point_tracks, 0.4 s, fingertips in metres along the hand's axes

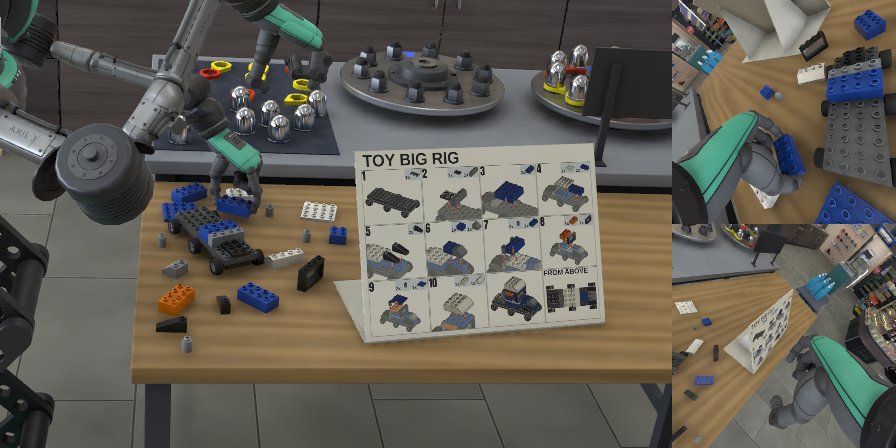R -66 -186 1554, -9 88 46, 91 -12 39, 36, tips 15 12 112, 15 82 114, 6 43 74, -10 40 66, -21 39 59. L -186 -39 2090, -9 89 46, -94 -22 25, 39, tips 15 -9 124, 15 -82 125, 7 -44 64, -10 -41 57, -22 -41 52. Base. Camera 969, 8 -89 -46
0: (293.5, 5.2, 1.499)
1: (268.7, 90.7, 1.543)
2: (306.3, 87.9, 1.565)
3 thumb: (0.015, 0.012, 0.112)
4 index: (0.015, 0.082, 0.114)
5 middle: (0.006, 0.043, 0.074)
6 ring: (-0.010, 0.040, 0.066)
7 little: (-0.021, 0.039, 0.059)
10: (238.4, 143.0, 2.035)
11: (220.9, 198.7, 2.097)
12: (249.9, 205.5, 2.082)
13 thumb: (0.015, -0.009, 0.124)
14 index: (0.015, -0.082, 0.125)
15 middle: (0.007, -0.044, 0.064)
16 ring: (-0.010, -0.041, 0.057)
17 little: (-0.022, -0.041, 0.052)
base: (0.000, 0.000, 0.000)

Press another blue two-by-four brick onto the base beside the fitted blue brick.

0: (293.6, 5.3, 1.499)
1: (268.5, 90.9, 1.543)
2: (306.5, 88.0, 1.565)
3 thumb: (0.015, 0.011, 0.112)
4 index: (0.015, 0.082, 0.113)
6 ring: (-0.010, 0.041, 0.066)
10: (249.4, 132.7, 1.992)
11: (234.0, 192.1, 2.046)
12: (258.0, 194.4, 2.047)
13 thumb: (0.017, -0.034, 0.121)
14 index: (0.017, -0.057, 0.121)
15 middle: (0.007, -0.045, 0.063)
16 ring: (-0.011, -0.042, 0.056)
17 little: (-0.022, -0.042, 0.051)
